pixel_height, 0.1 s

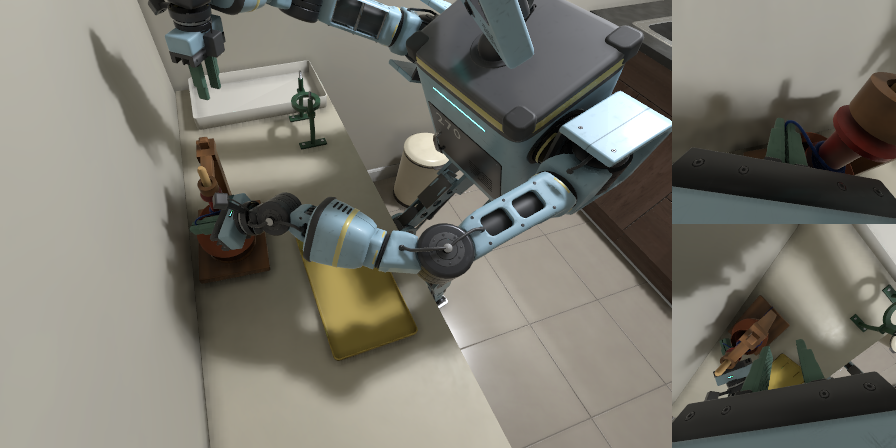R -250 413 630, -4 100 -4, 30 5 95, 34. L -282 610 415, -91 41 10, 12 1 99, 2. Base. Camera 765, 2 82 58, 100 -3 0

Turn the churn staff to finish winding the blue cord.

R209081351503499497500 L196225153500513500498 B500500500
